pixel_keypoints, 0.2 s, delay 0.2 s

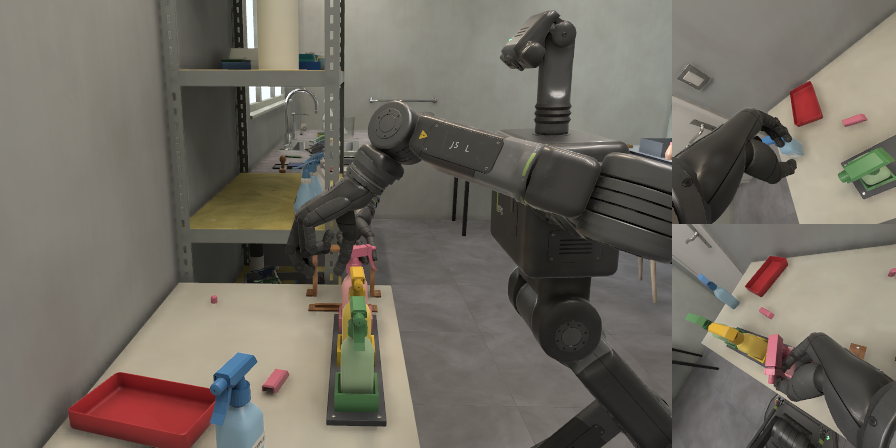R 72 76 1244, 45 70 -55, -88 46 -14, 0, tips 15 36 125, 16 57 125, 6 44 67, -10 41 60, -22 41 54. L -17 62 815, 0 97 26, 100 1 -2, 27, tips 15 -26 125, 24 -68 126, 6 -68 125, -10 -41 66, -21 -39 59. Base. Camera 564, 0 -97 -26

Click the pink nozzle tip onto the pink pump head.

R503488506533538506523546506t500495500i499505500m500500502r500500503l500500502 L487441500503562500472561500t500501500i500500500m500500500r500500500l500500500 B500500500
